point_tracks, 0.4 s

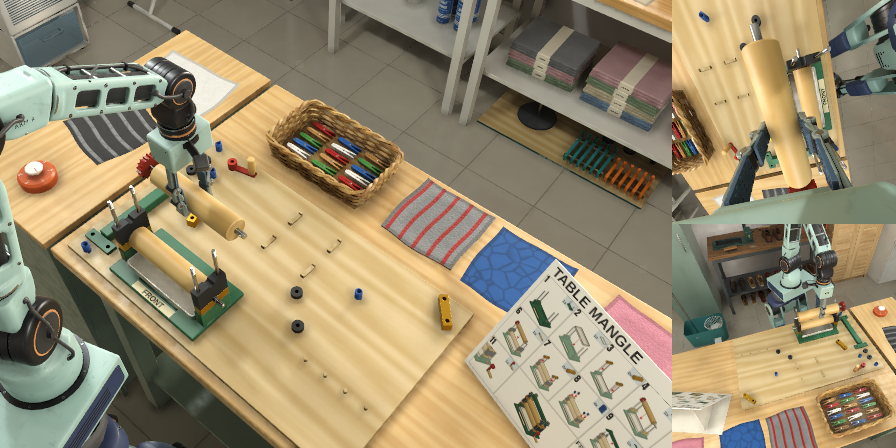R -274 -53 1285, -2 61 79, -65 59 -48, 48. Base. Camera 1253, 3 -61 -79
0: (182.6, 152.1, 1.190)
1: (205.6, 185.4, 1.301)
2: (179.0, 205.8, 1.268)
base: (0.000, 0.000, 0.000)

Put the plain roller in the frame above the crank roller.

0: (142.0, 160.2, 1.162)
1: (166.6, 195.3, 1.271)
2: (142.7, 213.1, 1.243)
